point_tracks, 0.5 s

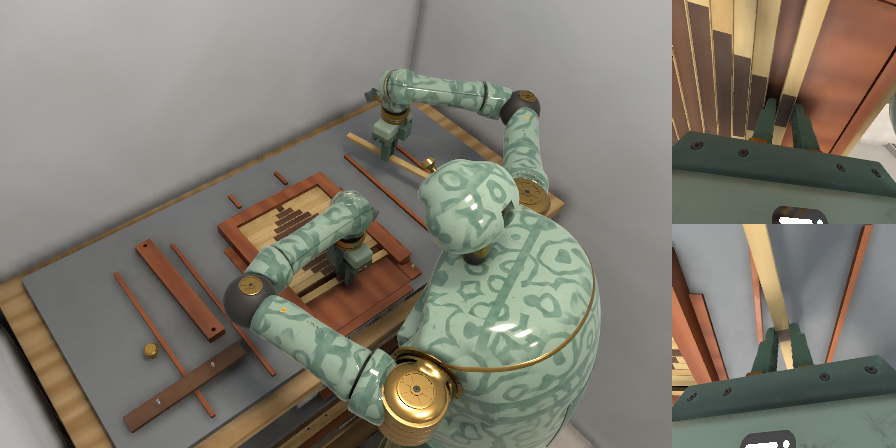R 133 -179 1541, -5 65 76, 59 -59 54, 17. L 20 113 1355, -4 66 75, 62 61 -49, 21. Base. Camera 1137, 5 -65 -76
0: (393.0, 116.0, 1.450)
1: (383.3, 156.6, 1.531)
2: (391.2, 148.9, 1.551)
10: (347.1, 239.2, 1.264)
11: (349.8, 279.3, 1.345)
12: (338.2, 267.4, 1.365)
base: (0.000, 0.000, 0.000)

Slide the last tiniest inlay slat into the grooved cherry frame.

0: (390.6, 137.9, 1.401)
1: (383.2, 179.1, 1.482)
2: (385.9, 170.3, 1.502)
10: (335.9, 231.1, 1.208)
11: (343.7, 277.4, 1.282)
12: (323.9, 257.0, 1.315)
